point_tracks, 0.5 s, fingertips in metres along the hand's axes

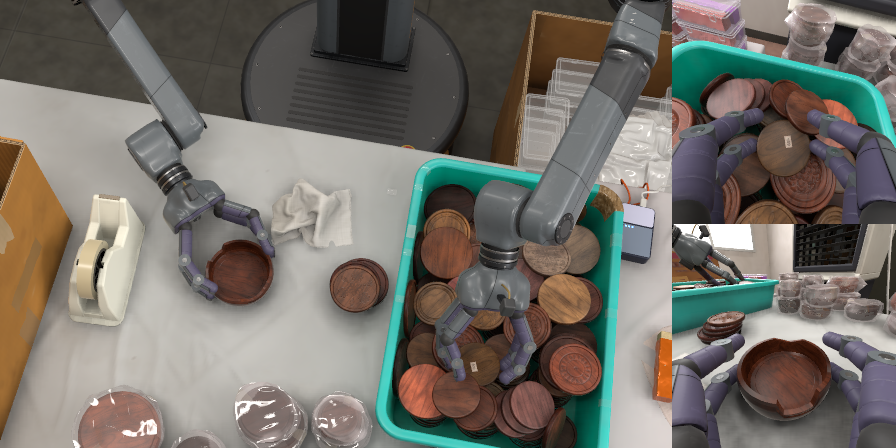R -170 77 1628, 59 80 -13, -80 55 -26, 98, tips 22 -59 176, 22 59 176, -22 64 176, -22 -64 176. L 232 228 1500, -10 95 31, -99 -7 -10, 54, tips 22 38 175, 22 -35 175, -22 -44 176, -22 45 176. Camera 1550, 1 -42 -91
0: (197.7, 212.4, 1.644)
1: (264.9, 248.4, 1.644)
2: (208.8, 286.5, 1.613)
3 thumb: (0.022, -0.059, 0.176)
4 index: (0.022, 0.059, 0.176)
5 middle: (-0.022, 0.064, 0.176)
6 ring: (-0.022, -0.064, 0.176)
10: (490.9, 296.6, 1.462)
11: (457.1, 364.4, 1.496)
12: (502.4, 366.9, 1.503)
13 thumb: (0.022, 0.038, 0.175)
14 index: (0.022, -0.035, 0.175)
15 middle: (-0.022, -0.044, 0.176)
16 ring: (-0.022, 0.045, 0.176)

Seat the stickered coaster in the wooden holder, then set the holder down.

0: (197.7, 212.4, 1.644)
1: (265.0, 248.3, 1.643)
2: (208.7, 286.6, 1.613)
5 middle: (-0.022, 0.015, 0.169)
6 ring: (-0.022, -0.015, 0.169)
10: (490.9, 296.6, 1.462)
11: (457.2, 364.4, 1.496)
12: (502.4, 366.8, 1.503)
14 index: (0.022, -0.036, 0.175)
15 middle: (-0.022, -0.035, 0.174)
16 ring: (-0.022, 0.035, 0.174)
